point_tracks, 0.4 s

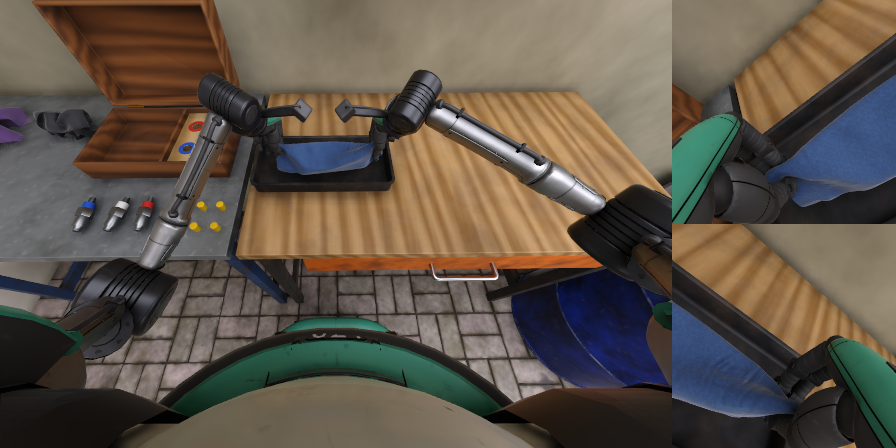R 100 -177 550, 0 48 88, 0 -88 48, 0, tips 19 40 123, 24 55 125, 6 51 125, -10 43 56, -22 42 51. L -140 -175 548, 0 48 88, 0 88 -48, 0, tips 16 -47 121, 16 -61 127, 4 -51 124, -13 -48 122, -28 -50 109. Base. Head 0 54. Camera 1284, 0 -48 -88
0: (385.4, 104.9, 0.444)
1: (376.1, 153.8, 0.545)
2: (375.4, 147.9, 0.555)
3: (0.019, 0.040, 0.123)
4: (0.024, 0.055, 0.125)
5: (0.006, 0.051, 0.125)
6: (-0.010, 0.043, 0.056)
7: (-0.022, 0.042, 0.051)
10: (264.3, 105.3, 0.443)
11: (277.4, 154.6, 0.543)
12: (278.4, 148.7, 0.553)
13: (0.016, -0.047, 0.121)
14: (0.016, -0.061, 0.127)
15: (0.004, -0.051, 0.124)
16: (-0.013, -0.048, 0.122)
17: (-0.028, -0.050, 0.109)
base: (0.000, 0.000, 0.000)
head: (-0.001, 0.951)

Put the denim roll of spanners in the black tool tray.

0: (383.6, 104.2, 0.450)
1: (374.6, 151.5, 0.553)
2: (374.0, 145.5, 0.562)
3: (0.020, 0.070, 0.108)
4: (0.021, 0.041, 0.118)
5: (0.005, 0.035, 0.116)
6: (-0.011, 0.043, 0.055)
10: (263.4, 103.1, 0.446)
11: (276.8, 151.3, 0.548)
12: (277.8, 145.3, 0.557)
13: (0.019, -0.070, 0.109)
14: (0.020, -0.036, 0.117)
15: (0.005, -0.044, 0.120)
